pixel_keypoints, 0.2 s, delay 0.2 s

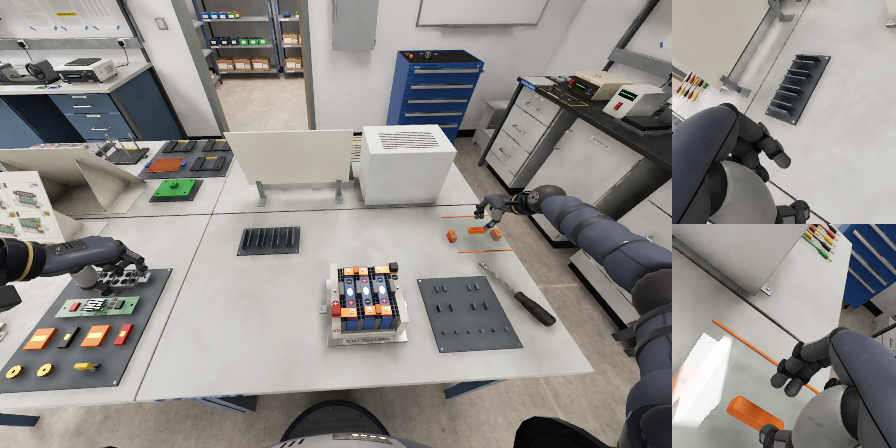R 493 -10 798, -1 66 76, -6 -75 65, 32, tips 15 23 124, 24 70 126, 6 71 125, -10 40 66, -22 39 60. L -418 114 480, 0 67 74, -53 63 -57, 19, tips 15 -23 125, 16 -70 125, 6 -43 74, -10 -40 66, -21 -39 59. Base. Camera 674, 0 -67 -74

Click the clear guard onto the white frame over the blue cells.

R664456503648503507643489499t500500500i500500500m500500500r500500500l500500500 L246529499284592503301574495t500500500i500500500m500499500r500500500l500500500 B500500500
